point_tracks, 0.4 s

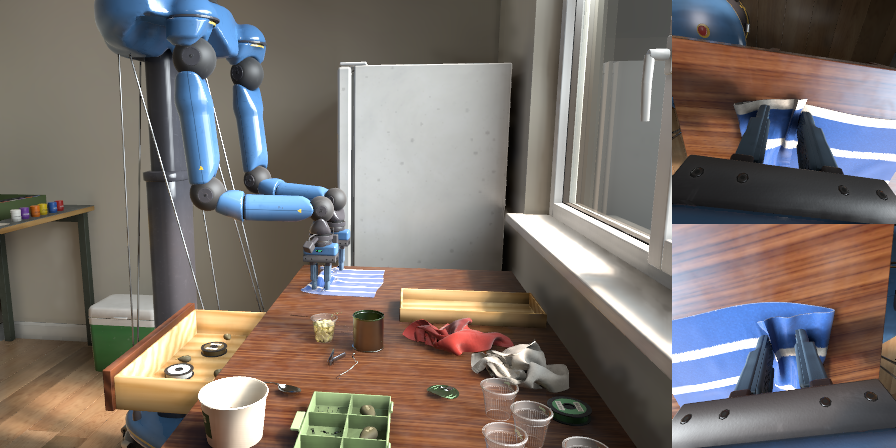R -44 178 1613, 0 99 17, -98 -3 18, 27. L -4 140 1835, 0 99 17, 98 3 -18, 33. Base. Camera 1215, 0 -99 -17
0: (319.9, 243.8, 1.592)
1: (327.9, 284.4, 1.608)
2: (312.1, 283.5, 1.617)
10: (334.0, 229.6, 1.814)
11: (341.8, 265.5, 1.830)
12: (326.1, 264.8, 1.839)
base: (0.000, 0.000, 0.000)

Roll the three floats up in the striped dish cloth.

0: (316.7, 243.8, 1.594)
1: (323.3, 284.3, 1.611)
2: (310.4, 283.6, 1.618)
10: (331.5, 229.4, 1.816)
11: (337.4, 265.2, 1.833)
12: (325.4, 264.6, 1.840)
